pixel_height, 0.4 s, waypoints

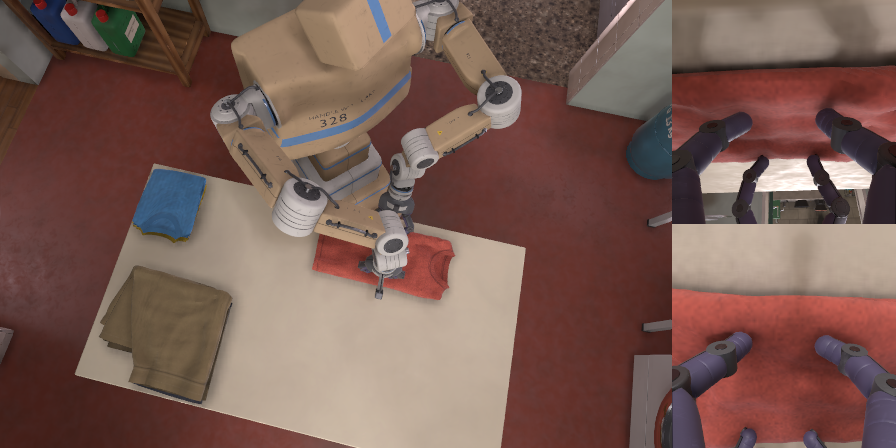R 124 1227 212, 0 100 0, -97 0 23, 46, tips 0 -32 146, 0 31 147. L 150 1228 320, -13 85 -51, 97 0 -24, 46, tips 0 32 146, 0 -31 146. Base. Camera 1263, 0 96 27, 100 0 0

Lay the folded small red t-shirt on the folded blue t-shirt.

R378273021500500500501t500500500i500500500 L386235021500500500501t500500500i500500500 B500500500
